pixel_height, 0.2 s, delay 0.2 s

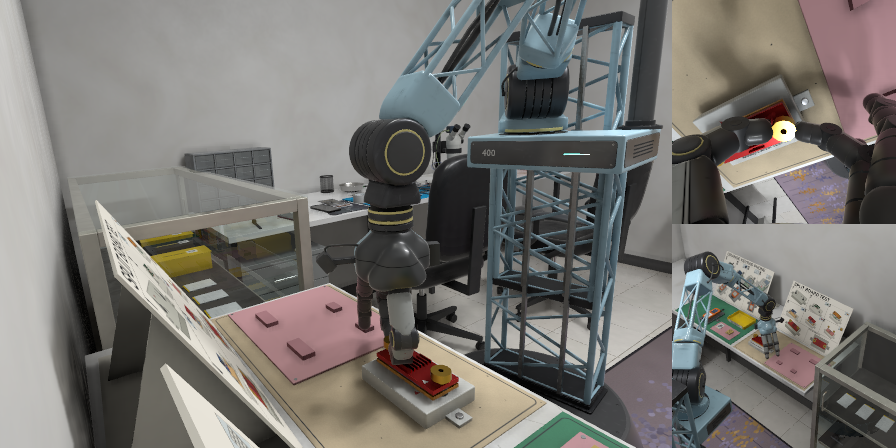R 65 318 537, 0 100 -1, -7 1 100, 20, tips 0 -23 157, 30 95 175, 0 20 159, -30 95 175. Camera 357, -1 24 97, 100 6 0

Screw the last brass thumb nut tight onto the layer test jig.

R392346040500507501501t500499500i500500500m500500500r500500500
